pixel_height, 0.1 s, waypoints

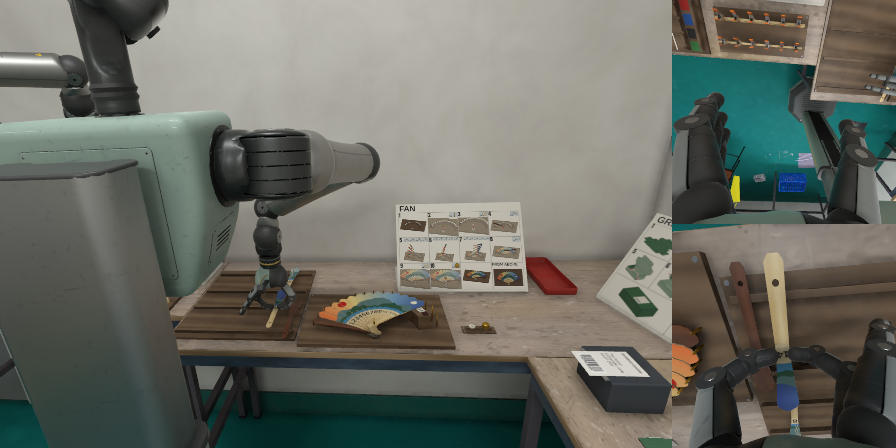R -208 590 943, -1 100 1, -100 -1 9, 9, tips 0 -15 129, 23 95 136, 0 11 131, -23 93 136. L -660 216 996, 0 100 -1, 100 0 -10, 126, tips 0 76 145, 23 -74 147, 0 -74 147, -23 -74 147. Base. Camera 632, -2 33 94, 100 5 0

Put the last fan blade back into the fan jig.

R289300073499517501491t500503499i500497502m500497498r500496503 L101188415501500501500 B500500500
